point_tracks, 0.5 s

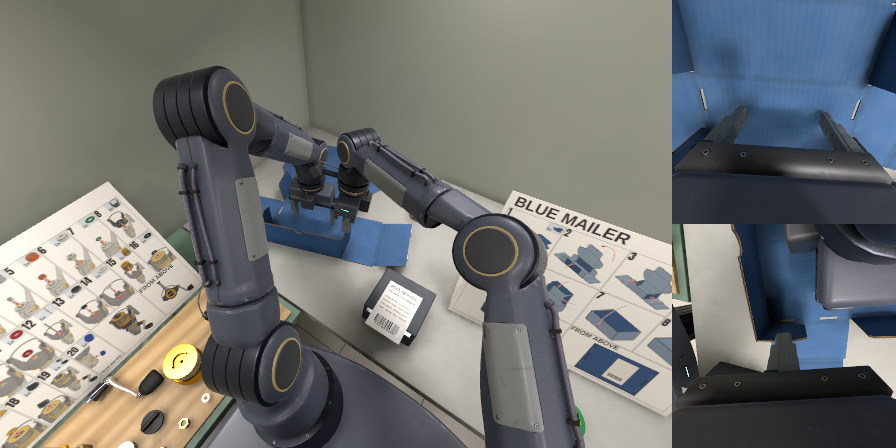R 25 7 724, -9 69 72, 28 -68 68, 0. L -61 -23 829, 0 61 79, 96 22 -17, 100. Base. Head 33 52. Camera 665, 0 -61 -79
0: (351.4, 188.5, 0.638)
1: (344.1, 228.6, 0.717)
2: (346.2, 223.1, 0.731)
10: (310.8, 184.7, 0.734)
11: (333.6, 219.5, 0.819)
12: (293.8, 210.3, 0.839)
base: (0.000, 0.000, 0.000)
head: (0.574, 0.907)

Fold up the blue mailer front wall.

0: (351.2, 189.5, 0.637)
1: (343.9, 229.4, 0.717)
2: (346.0, 223.8, 0.731)
10: (300.2, 145.8, 0.691)
11: (314.9, 186.3, 0.776)
12: (292.4, 181.5, 0.787)
